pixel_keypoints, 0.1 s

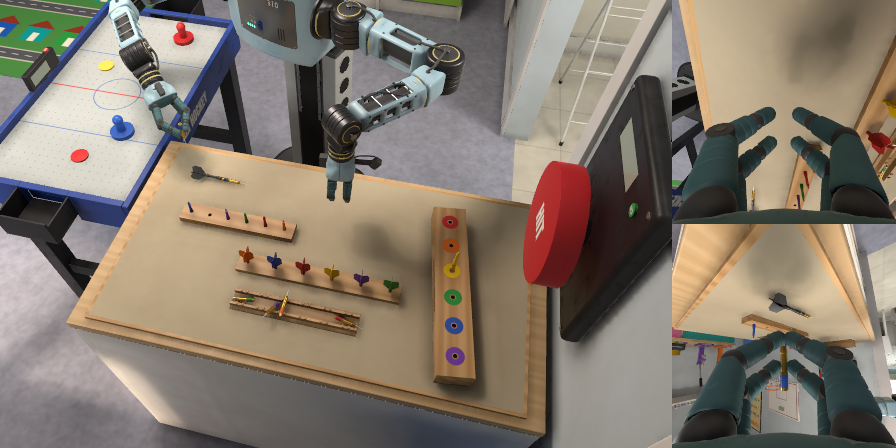R -415 -249 1437, 49 87 9, 80 -49 35, 0, tips 19 -6 131, 19 8 130, -19 10 132, -19 -10 131. L 11 -78 1314, -1 59 81, -11 80 -59, 16, tips 19 16 131, 19 -16 131, -19 -16 131, -19 16 131. Base. Camera 1142, 0 -58 -81

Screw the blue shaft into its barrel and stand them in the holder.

R321300500t500503499i500496499m500493498r500506498 L500400501499461499500440502t500503500i500497500m500496500r500504500 B500500500
